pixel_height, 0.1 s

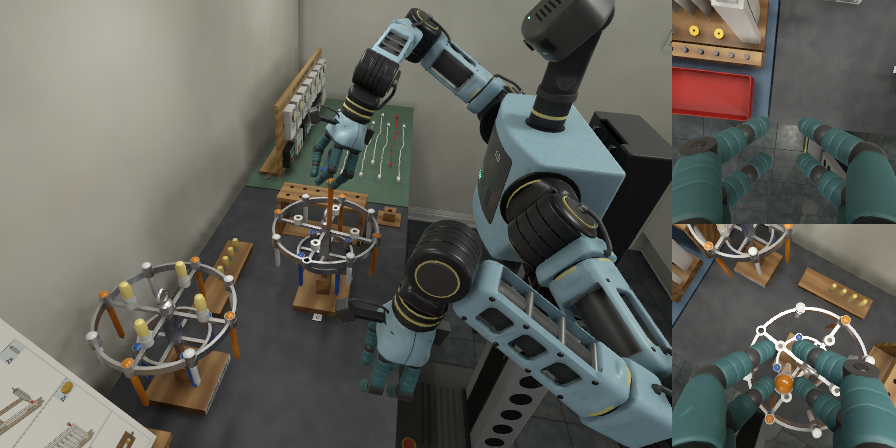R -3 438 718, -38 91 -14, -35 0 94, 13, tips 19 -15 131, 19 14 131, -19 15 131, -19 -16 131. L 82 503 317, -20 98 2, 7 -1 100, 23, tips 18 19 131, 19 -19 131, -19 -19 131, -19 20 131. Base. Camera 854, 3 61 79, 100 -4 0

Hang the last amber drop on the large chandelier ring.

R309191408499500501500t500500500i500500500m500492497r500508498 L379372351500500500501t500500500i500500500m500500500r500500500
